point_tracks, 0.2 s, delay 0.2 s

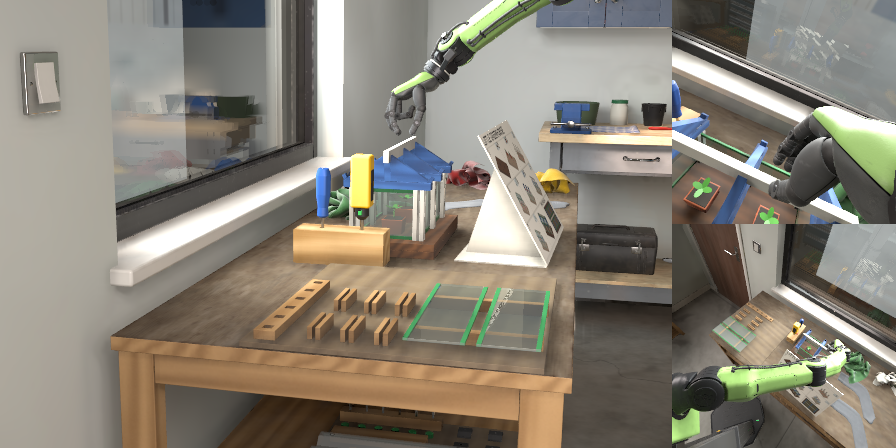R 160 -220 2138, -8 100 -4, -96 -6 25, 19, tips 15 29 125, 24 63 126, 6 64 126, -10 40 66. Base. Camera 451, 0 -98 -19
0: (408.1, 76.4, 2.142)
1: (412.6, 128.1, 2.133)
2: (395.9, 127.5, 2.143)
3: (0.015, 0.029, 0.125)
4: (0.024, 0.063, 0.126)
5: (0.006, 0.064, 0.126)
6: (-0.010, 0.040, 0.066)
base: (0.000, 0.000, 0.000)

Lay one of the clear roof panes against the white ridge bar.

0: (407.3, 76.0, 2.137)
1: (413.4, 127.5, 2.123)
2: (395.0, 127.2, 2.133)
3: (0.015, 0.026, 0.124)
4: (0.024, 0.067, 0.125)
5: (0.006, 0.067, 0.125)
